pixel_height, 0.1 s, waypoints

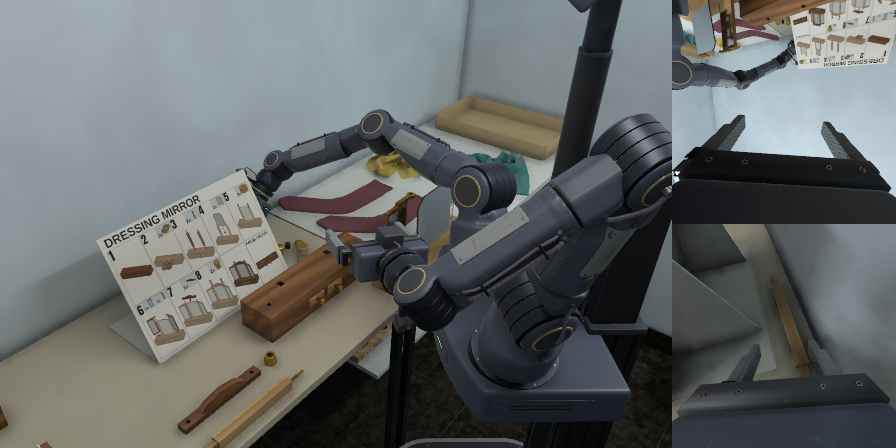R -285 927 1421, -58 67 -46, -62 0 78, 68. L 50 555 844, -32 16 94, -95 -7 -31, 110. Base. Camera 983, 0 54 84, 100 0 0

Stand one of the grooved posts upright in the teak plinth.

R227235046 L365233427500500500500 B500500500
